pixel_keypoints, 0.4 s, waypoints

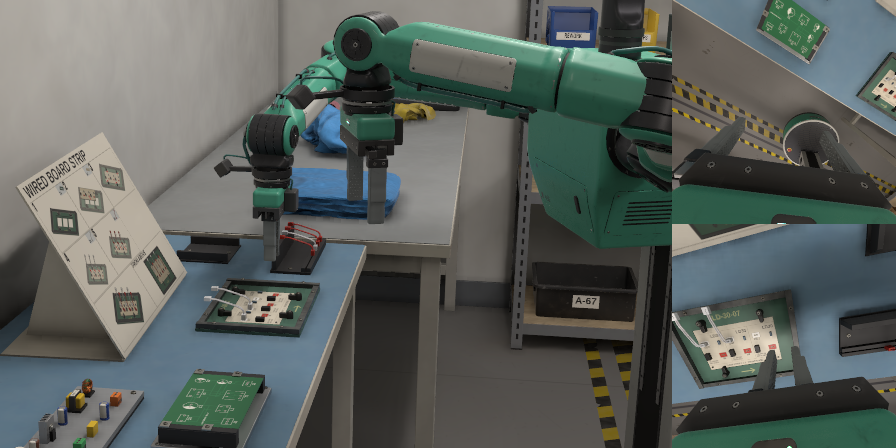R -113 48 1972, -2 96 26, 12 -26 96, 22. L 38 -28 1459, -1 96 27, -20 -27 94, 110. Base. Camera 653, 1 -96 -27

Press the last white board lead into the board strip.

R463416567461512567465503565 L530329500517448500540484500 B500500500
